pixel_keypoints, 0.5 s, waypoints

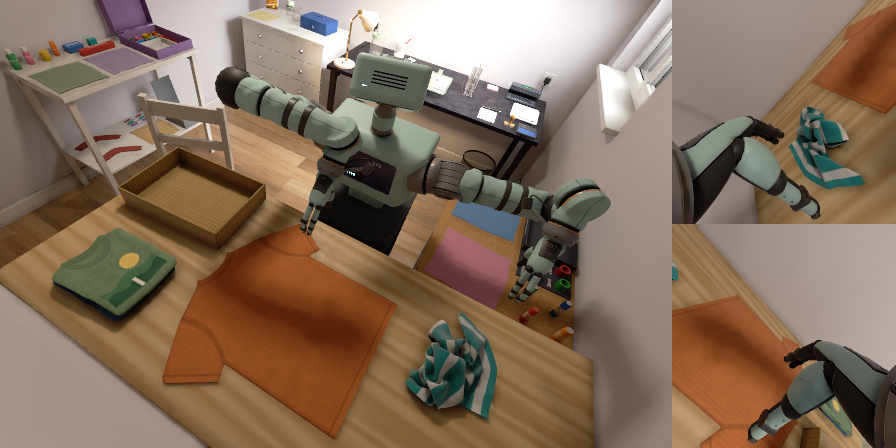R -43 -15 779, -13 65 75, -49 62 -61, 81, tips 13 -10 103, 18 89 104, 3 90 105. L 405 123 704, -13 65 75, 49 -62 62, 81, tips 13 10 103, 18 -89 104, 3 -89 105. Base. Camera 794, 12 -65 -75

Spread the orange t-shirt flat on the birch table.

R484434502491471501470508501 L712531499681556499675605499 B500499500
